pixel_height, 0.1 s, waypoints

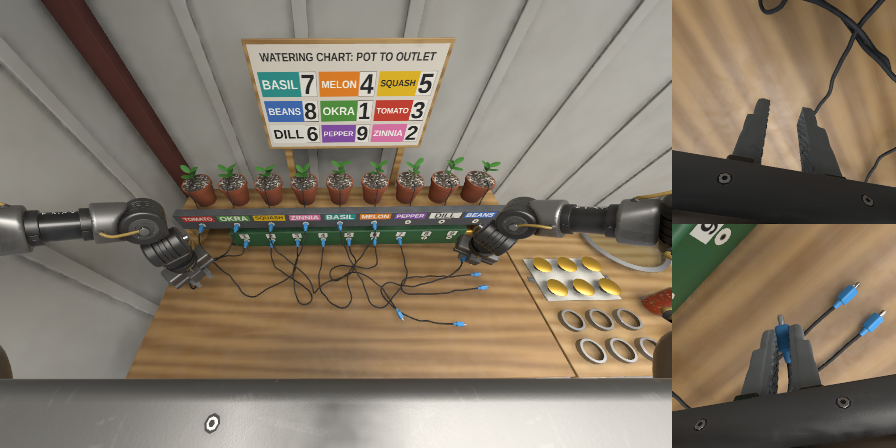R 438 671 383, 14 95 27, 88 0 -47, 12. L -408 647 292, -8 99 7, 63 0 78, 27. Base. Head 0 52. Camera 780, 0 79 62, 100 0 0

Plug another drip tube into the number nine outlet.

R462245109508453498488 L203278132 B500500500 E498500
